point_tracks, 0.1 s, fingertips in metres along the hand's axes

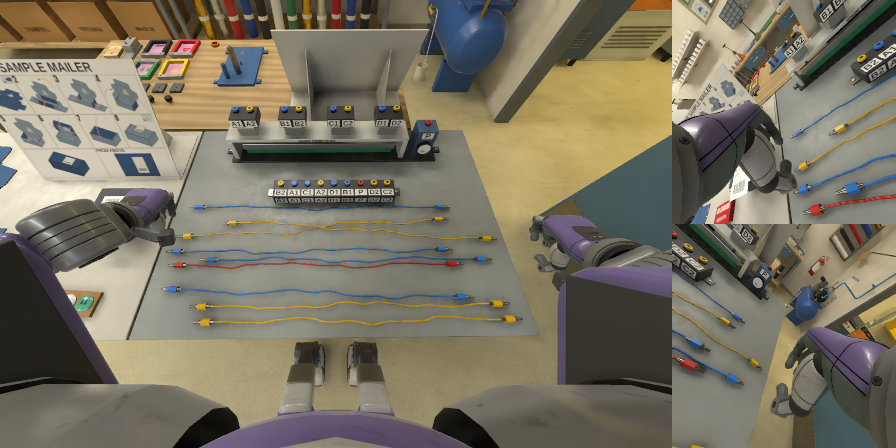R 412 52 465, 20 41 89, 12 -91 39, 16, tips 17 25 106, 17 68 108, 6 43 74, -10 40 66. L -359 1 492, -20 43 88, 17 90 -40, 16, tips 17 -25 107, 17 -67 108, 6 -43 74, -10 -41 66. Base. Head 0 63. Camera 560, 0 -45 -89
0: (578.2, 224.9, 0.358)
1: (535.7, 256.3, 0.458)
2: (531.8, 239.8, 0.472)
3 thumb: (0.017, 0.025, 0.106)
4 index: (0.017, 0.068, 0.108)
5 middle: (0.006, 0.043, 0.074)
6 ring: (-0.010, 0.040, 0.066)
10: (140.4, 193.7, 0.386)
11: (170.4, 230.7, 0.485)
12: (172.3, 216.1, 0.499)
13 thumb: (0.017, -0.025, 0.107)
14 index: (0.017, -0.067, 0.108)
15 middle: (0.006, -0.043, 0.074)
16 ring: (-0.010, -0.041, 0.066)
base: (0.000, 0.000, 0.000)
head: (0.001, 1.099)

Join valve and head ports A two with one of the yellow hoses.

0: (570.8, 235.2, 0.367)
1: (540.8, 263.3, 0.463)
2: (536.3, 248.2, 0.476)
3 thumb: (0.018, 0.027, 0.105)
4 index: (0.018, 0.064, 0.107)
5 middle: (0.007, 0.043, 0.074)
10: (157.3, 197.7, 0.401)
11: (174.0, 232.8, 0.494)
12: (176.4, 219.2, 0.508)
13 thumb: (0.017, -0.027, 0.106)
15 middle: (0.006, -0.043, 0.075)
16 ring: (-0.010, -0.040, 0.066)
head: (0.003, 1.097)
